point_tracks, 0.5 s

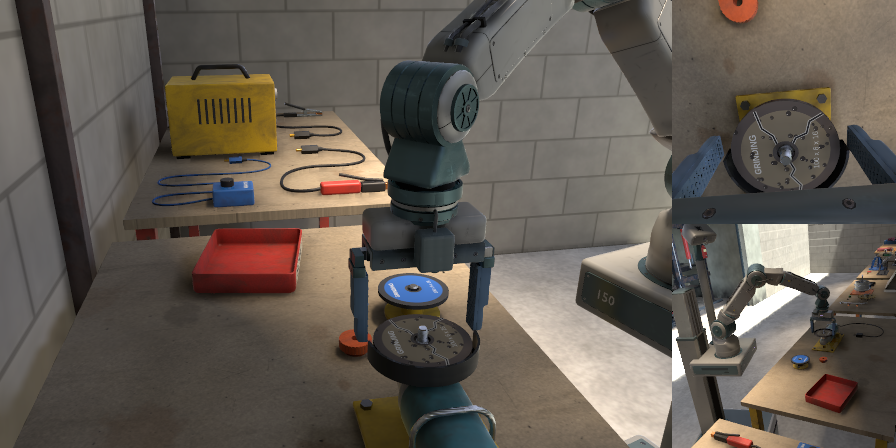R 85 101 594, 1 93 36, 99 -7 15, 110. Camera 424, -1 -93 -36
0: (422.7, 211.1, 0.551)
1: (355.7, 326.7, 0.584)
2: (477.3, 314.7, 0.604)

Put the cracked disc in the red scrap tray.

0: (422.2, 217.9, 0.554)
1: (374.8, 330.6, 0.591)
2: (458.5, 322.1, 0.604)
